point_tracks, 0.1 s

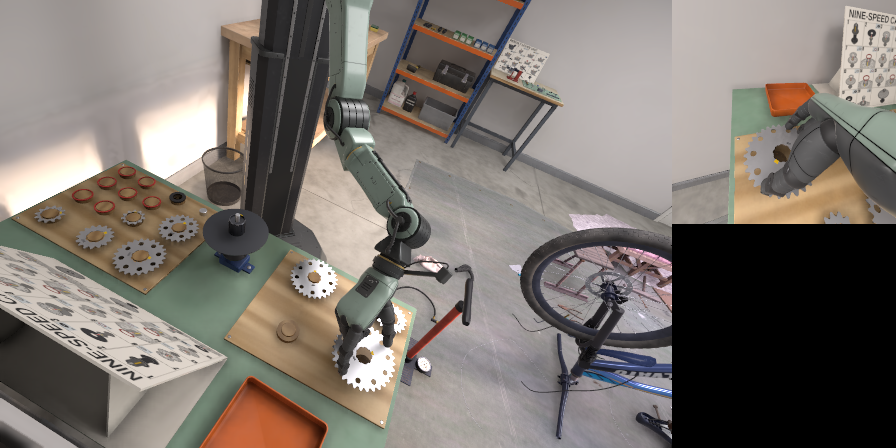R 59 255 614, 2 93 37, -81 23 -54, 68, tips 20 -3 149, 20 114 150, 8 54 76, -14 52 67. Base. Camera 637, 26 -68 -68
0: (366.2, 301.4, 0.569)
1: (381.0, 342.1, 0.638)
2: (347.6, 362.4, 0.590)
3: (0.020, -0.003, 0.149)
4: (0.020, 0.114, 0.150)
5: (0.008, 0.054, 0.076)
6: (-0.014, 0.052, 0.067)
base: (0.000, 0.000, 0.000)

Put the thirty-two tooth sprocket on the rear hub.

0: (353.6, 286.1, 0.562)
1: (368.3, 328.4, 0.630)
2: (341.2, 346.8, 0.588)
3: (0.020, 0.019, 0.150)
4: (0.021, 0.091, 0.151)
